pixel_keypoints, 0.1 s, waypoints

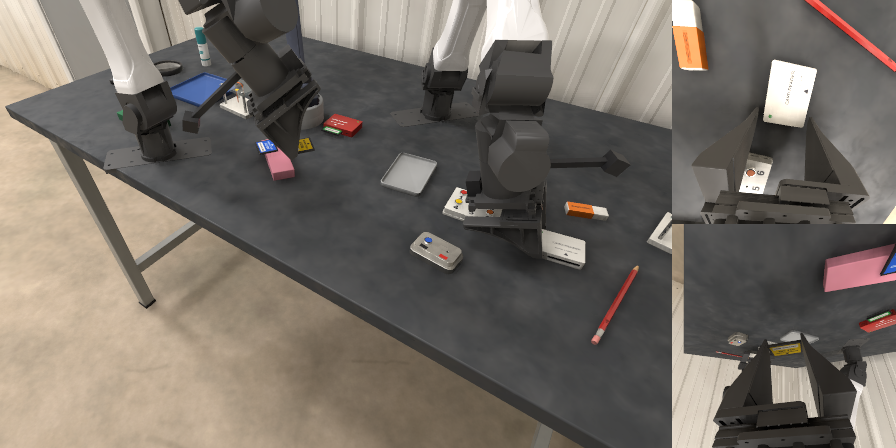R -75 -120 620, 55 58 61, -25 -58 78, 42. L 306 20 602, 30 78 55, -42 62 -66, 64. Camera 442, 0 -73 -68

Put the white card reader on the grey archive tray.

R397292499453394508448372495 L698417501698545502703494498
